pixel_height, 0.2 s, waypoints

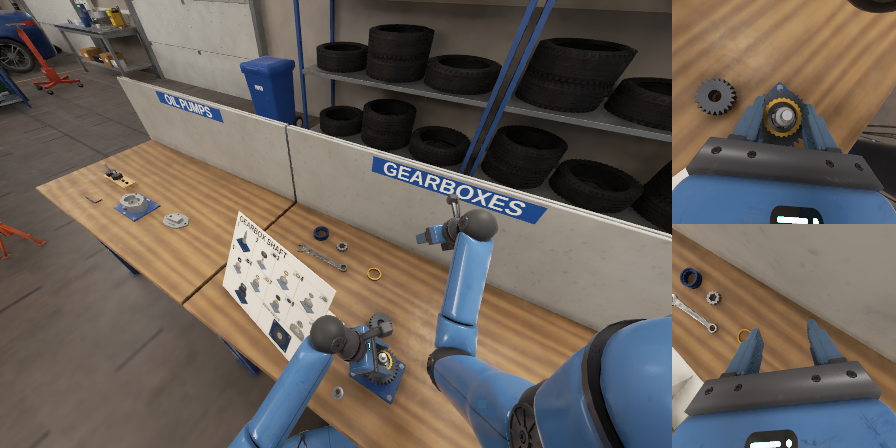R 295 581 514, -11 82 56, 98 0 18, 62. L 123 697 199, 62 78 1, 2 0 -100, 53. Base. Camera 799, 0 71 70, 100 0 0

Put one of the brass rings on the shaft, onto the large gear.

R429237218 L382360090500500500490 B500500500
